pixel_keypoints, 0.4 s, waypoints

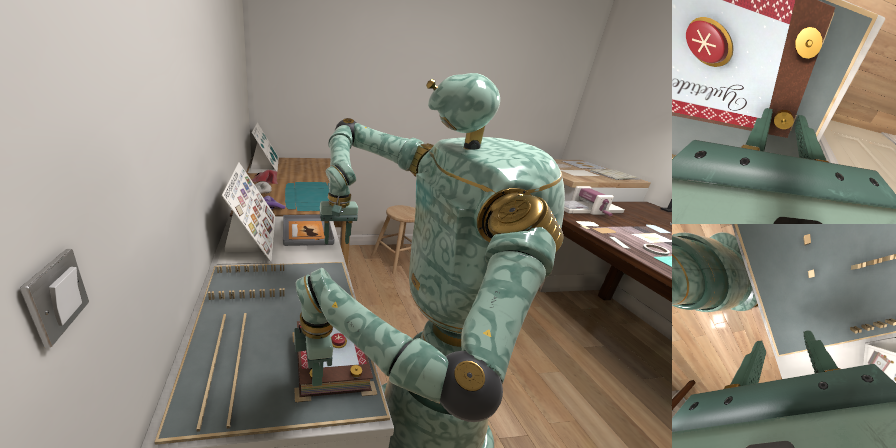R 3 48 1066, -5 91 42, -99 1 -14, 54. L -44 318 728, -5 91 42, 18 42 -89, 34. Base. Camera 1462, 5 -91 -42

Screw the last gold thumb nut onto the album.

R502469500 L480654500490727516468710484 B500500500
